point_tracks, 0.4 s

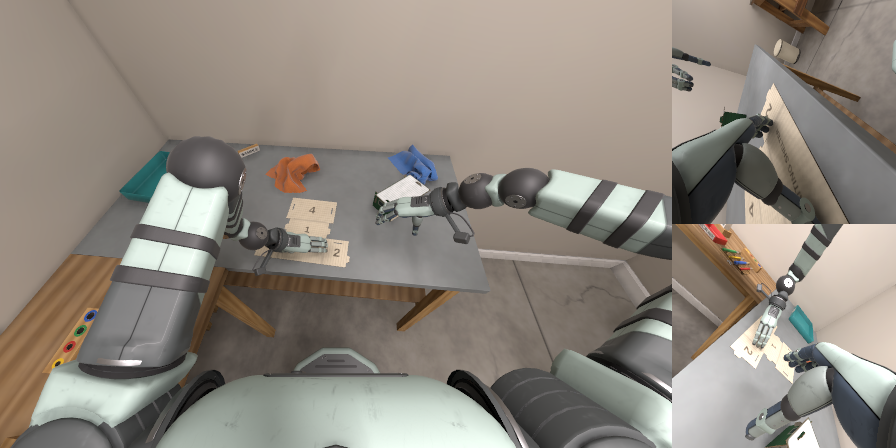R 159 7 586, -16 52 84, -95 -31 2, 81, tips 13 -10 103, 18 89 104, 3 90 105, -11 90 102. L -105 84 716, 0 26 97, -100 3 -1, 81, tips 13 32 89, 18 -111 89, 3 -111 91, -11 -111 88. Base. Head 0 55. Camera 632, 0 -57 -82
0: (417.2, 197.1, 0.485)
1: (414.3, 231.6, 0.585)
2: (377.6, 219.5, 0.587)
3: (0.013, -0.010, 0.103)
4: (0.018, 0.089, 0.104)
5: (0.003, 0.090, 0.105)
6: (-0.011, 0.090, 0.102)
10: (296.0, 242.6, 0.601)
11: (286.6, 249.8, 0.716)
12: (318.0, 248.7, 0.717)
13: (0.013, 0.032, 0.089)
14: (0.018, -0.111, 0.089)
15: (0.003, -0.111, 0.091)
16: (-0.011, -0.111, 0.088)
base: (0.000, 0.000, 0.000)
head: (-0.001, 0.961)

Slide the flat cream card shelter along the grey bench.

0: (417.4, 196.9, 0.486)
1: (414.4, 231.5, 0.585)
2: (377.7, 219.4, 0.587)
10: (318.3, 242.6, 0.605)
11: (304.0, 250.8, 0.718)
12: (335.2, 247.7, 0.724)
13: (0.015, 0.031, 0.089)
14: (0.021, -0.106, 0.093)
16: (-0.011, -0.112, 0.087)
head: (0.000, 0.959)
